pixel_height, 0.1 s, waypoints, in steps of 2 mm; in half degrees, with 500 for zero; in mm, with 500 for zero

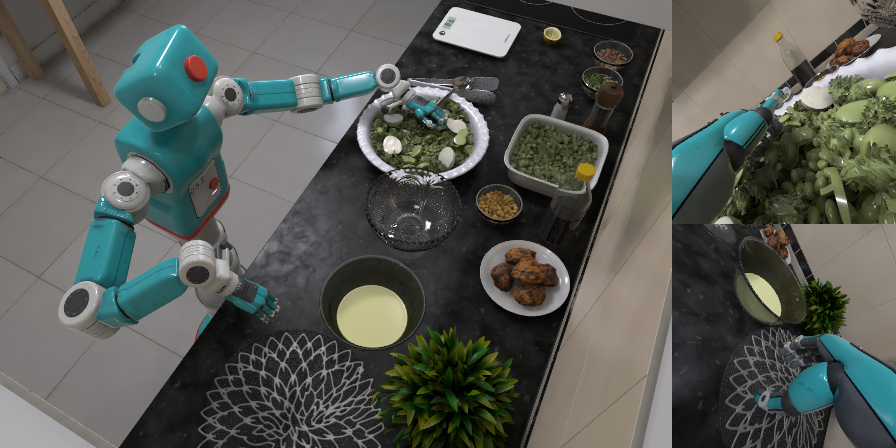R -178 900 454, 0 100 0, 97 0 -23, 41, tips 10 6 82, 14 56 82, 3 56 82, -8 56 81, -18 58 72. L 184 961 939, 26 85 -45, -83 43 35, 0, tips 42 -63 52, 15 -53 69, 3 -55 73, -8 -52 70, -21 -45 60. Camera 1936, -4 82 58, 100 4 0

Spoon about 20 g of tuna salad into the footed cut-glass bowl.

R258306518500500500501t500500500i500499500r500500500 L429133484500500500500t500500500i500500500m500500500r500500500
